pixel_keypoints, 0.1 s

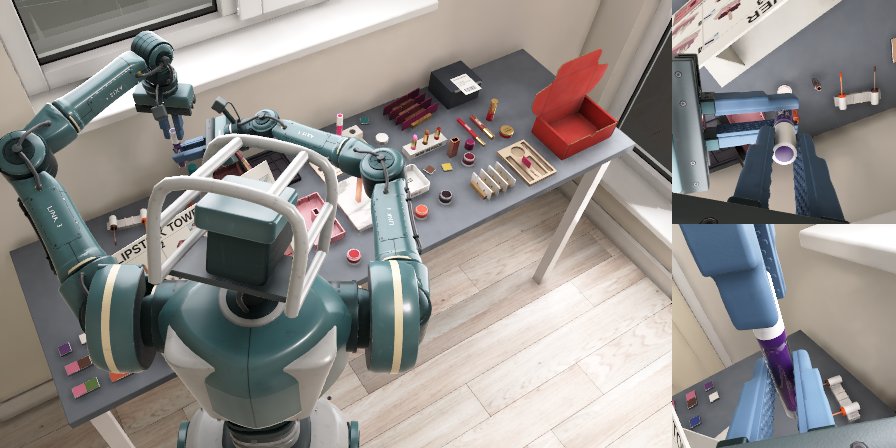R -344 -155 1403, -95 26 15, -12 -79 60, 15. L -344 -194 1352, -1 61 80, -100 -8 5, 16. Base. Camera 1366, 2 -60 -80

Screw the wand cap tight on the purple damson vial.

R394371500343398503344388497 L327298500335360502341366498 B500500500
